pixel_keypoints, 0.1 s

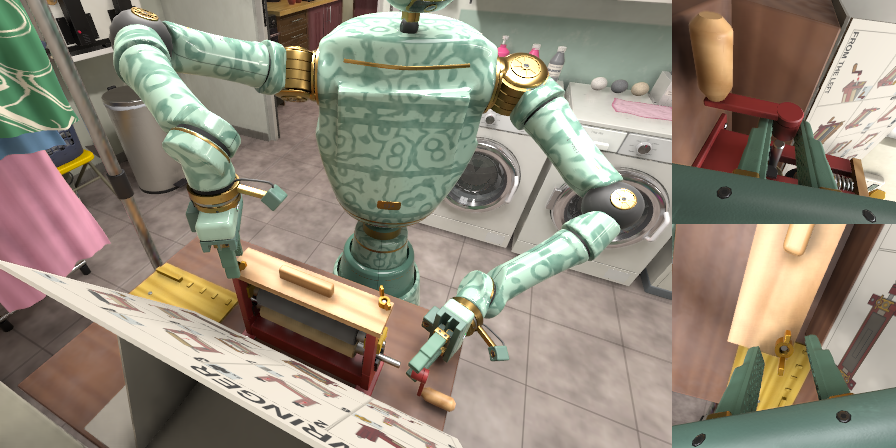R -167 59 567, 0 77 64, 13 64 -76, 40. L 131 236 565, -72 48 -50, -2 -74 -68, 22. Base. Camera 619, 1 -77 -64

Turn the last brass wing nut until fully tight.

R382459493 L618645500580708513578717487 B500500500
